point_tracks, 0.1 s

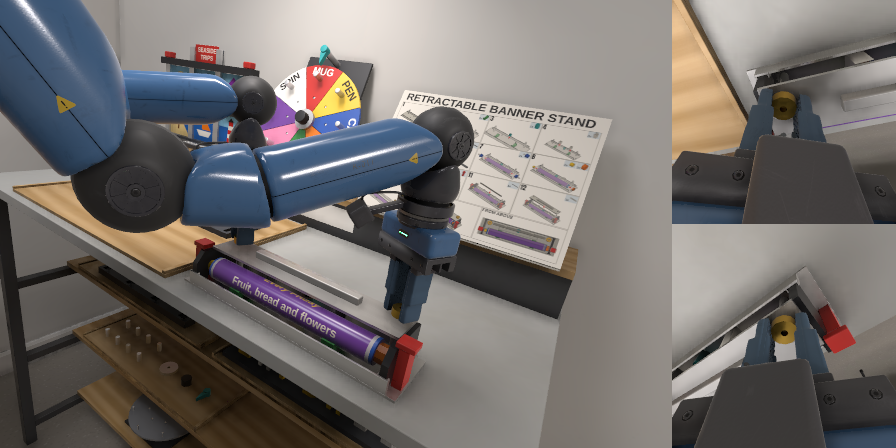R 89 111 525, -14 94 32, 49 35 -80, 23. L -163 18 678, -15 93 32, 50 35 -79, 23. Base. Camera 1258, 15 -94 -32
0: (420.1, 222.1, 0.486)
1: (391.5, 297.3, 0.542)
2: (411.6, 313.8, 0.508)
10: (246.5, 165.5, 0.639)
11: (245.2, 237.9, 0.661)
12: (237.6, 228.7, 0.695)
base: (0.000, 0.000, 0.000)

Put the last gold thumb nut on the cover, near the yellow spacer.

0: (420.3, 223.1, 0.487)
1: (398.6, 299.7, 0.541)
2: (404.0, 313.0, 0.510)
10: (246.3, 166.3, 0.640)
11: (239.5, 237.4, 0.663)
12: (242.7, 230.7, 0.694)
